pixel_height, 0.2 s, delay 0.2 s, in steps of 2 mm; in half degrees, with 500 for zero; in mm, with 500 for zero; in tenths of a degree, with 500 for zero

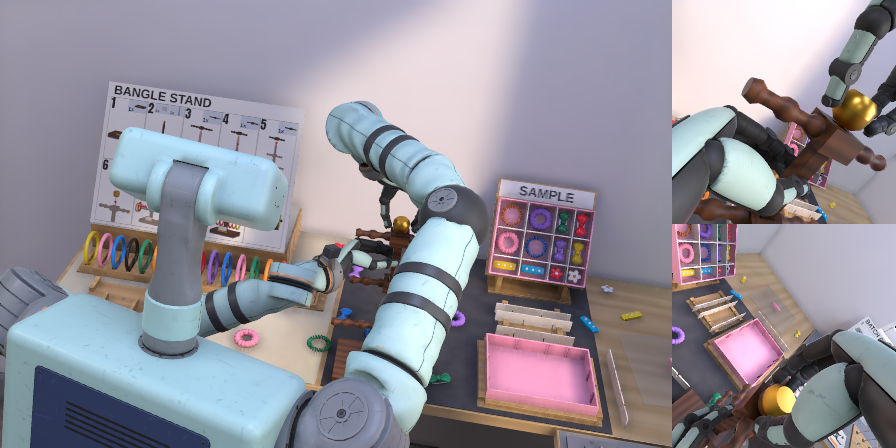R 177 738 1185, 0 100 0, 100 0 2, 32, tips 11 17 104, 18 61 105, 3 61 105. L 172 811 1183, 99 11 3, 3 1 -100, 7, tips 14 -28 104, 18 -48 105, 6 -48 105. Base. Camera 1801, 5 53 84, 100 -9 0

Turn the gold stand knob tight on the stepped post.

R400222531500426501499t501500500m500500500 L393258495500500500493t506464479i498526485m498516491 B500500500
